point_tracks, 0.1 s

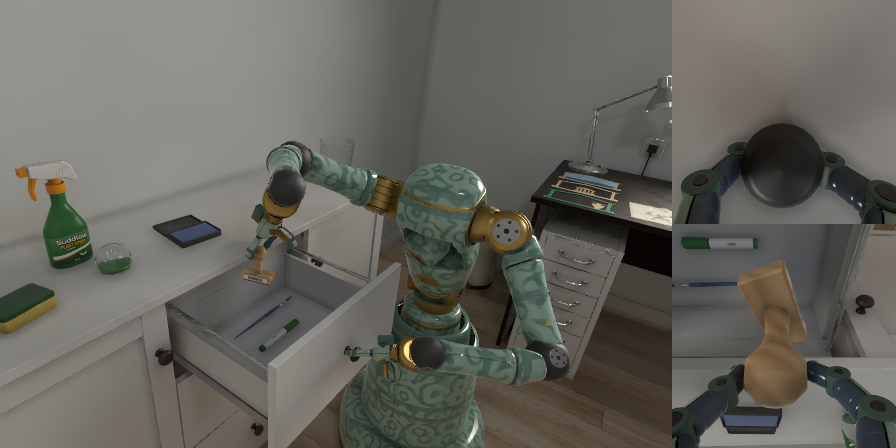R -158 58 851, -41 71 57, -51 34 -79, 26, tips 0 -23 96, 0 14 97. L 31 281 926, -88 13 45, -47 -22 -86, 10, tips 0 13 94, 0 -8 95. Camera 730, 6 -90 -43
0: (276.1, 208.4, 0.782)
1: (263.5, 247.6, 0.869)
2: (248.4, 256.6, 0.832)
3: (0.000, -0.023, 0.096)
4: (0.000, 0.014, 0.097)
10: (401.7, 352.1, 0.872)
11: (346.1, 352.0, 0.913)
12: (352.1, 351.4, 0.939)
13: (0.000, 0.013, 0.094)
14: (0.000, -0.008, 0.095)

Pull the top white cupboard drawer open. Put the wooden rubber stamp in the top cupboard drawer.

0: (274.7, 234.8, 0.793)
1: (260.3, 272.3, 0.874)
2: (250.2, 278.8, 0.850)
3: (0.000, -0.009, 0.092)
4: (0.000, -0.003, 0.089)
10: (402.5, 352.0, 0.873)
11: (347.7, 351.8, 0.917)
12: (351.7, 351.3, 0.935)
13: (0.000, -0.013, 0.077)
14: (0.000, 0.027, 0.065)
